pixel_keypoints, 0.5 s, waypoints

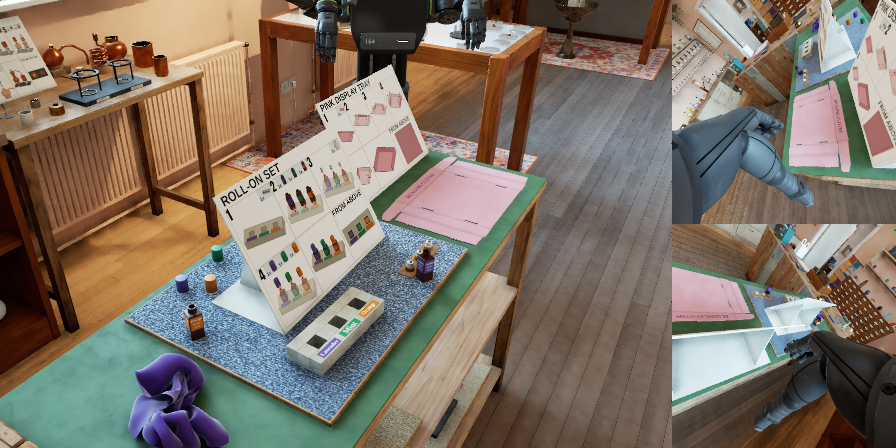R -13 -493 1757, 0 85 52, 1 52 -85, 81, tips 13 -10 103, 18 89 104, 3 90 105, -11 90 102, -24 88 86. L 378 -529 1750, 0 85 52, -1 -52 85, 81, tips 13 10 103, 18 -89 104, 3 -90 105, -11 -90 102, -24 -88 86. Base. Camera 1678, 0 -85 -52

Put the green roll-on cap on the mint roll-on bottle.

R495183500495239500495254500 L633162500625220500632234500 B492444528
